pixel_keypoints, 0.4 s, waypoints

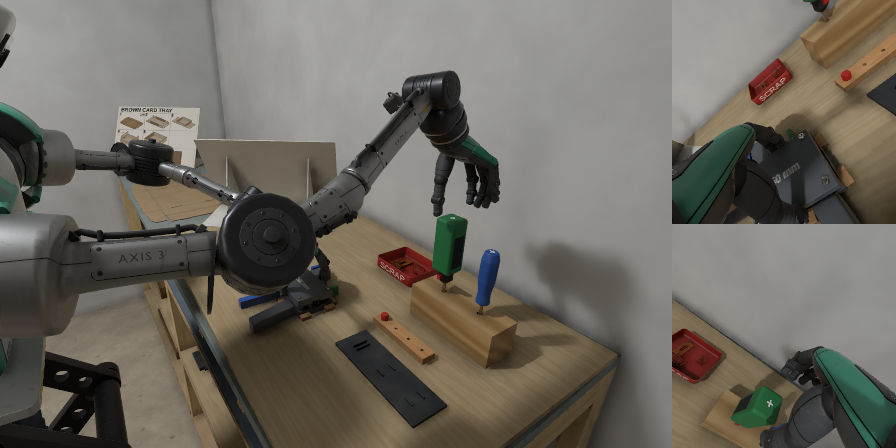R 214 -36 690, 0 92 40, 84 -22 50, 74, tips 15 2 124, 21 91 125, 4 92 125, -12 92 122, -28 94 108. L -70 131 840, -2 92 40, -85 20 -50, 76, tips 15 -1 125, 24 -92 126, 6 -92 125, -10 -43 55, -22 -42 51. Base. Camera 508, 0 -92 -40

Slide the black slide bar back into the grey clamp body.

R627368501599477499637461503t500500500i500500500r500500500l500500500 L465517500449600505483584496t501466497i499516500m500516498r500500500l500500500 B500500500
